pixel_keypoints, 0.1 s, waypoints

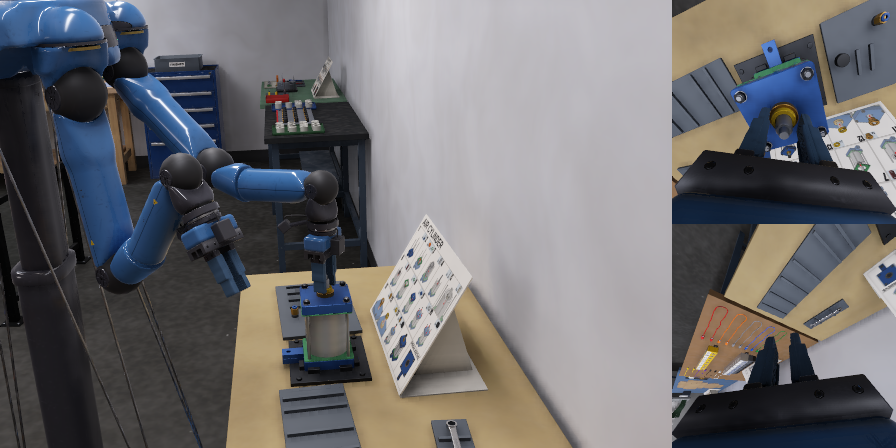R -177 111 1281, 44 90 -2, 59 -27 76, 19. L -25 133 1614, 3 95 32, 42 -31 85, 38. Base. Camera 843, -3 -95 -32

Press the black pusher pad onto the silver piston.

R371501500392597501408586501 L485487492492557493481570492 B500500500
